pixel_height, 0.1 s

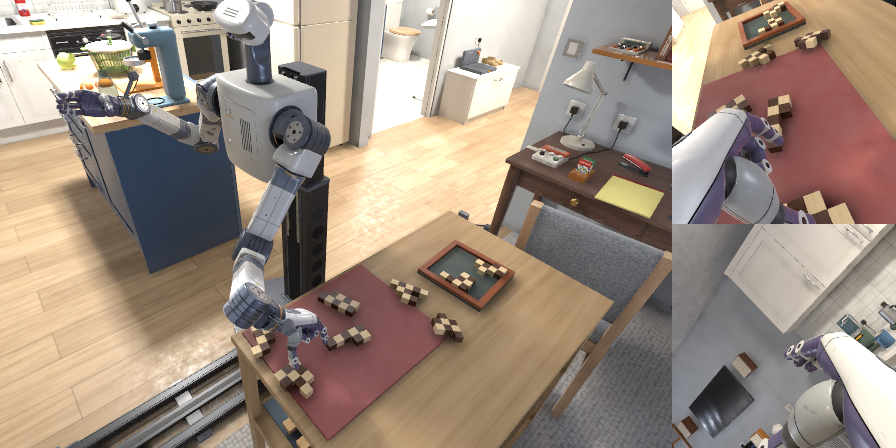R -675 420 1079, 30 -15 -94, -90 -37 -23, 96, tips 15 -12 123, 21 106 124, 4 106 125, -13 107 122, -28 104 102. L -24 793 564, 23 95 -22, -68 0 -73, 54, tips 15 0 125, 15 -94 126, 6 -43 74, -10 -41 66, -21 -39 60. Base. Camera 883, 3 60 80, 100 -5 0

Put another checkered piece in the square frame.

R085103463500500500500 L295361077502501503501t500500500i500499500m500500500r500500500l501500499 B500500500
